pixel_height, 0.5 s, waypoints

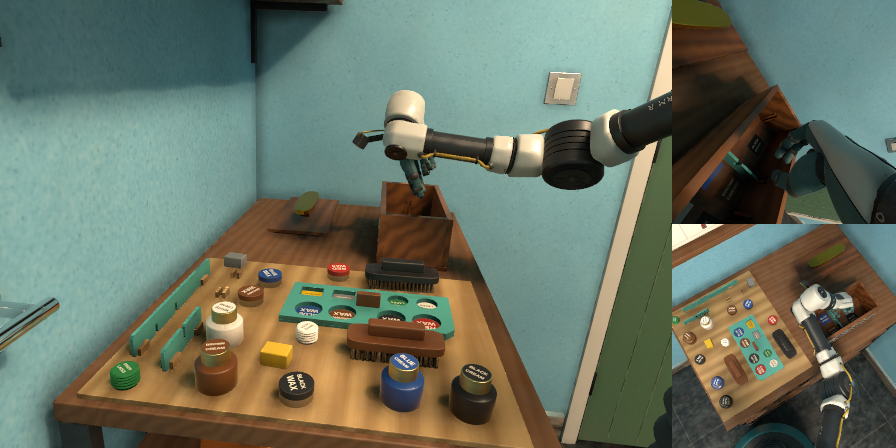R 205 257 1026, 38 93 2, 6 -5 100, 16, tips 15 31 125, 24 62 125, 6 63 125, -10 40 66, -21 39 60. Base. Camera 395, 2 32 95, 100 -5 0

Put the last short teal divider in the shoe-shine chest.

R411176168499481501501t500500500i500501500m500500500r500500499l500500500 B500500500
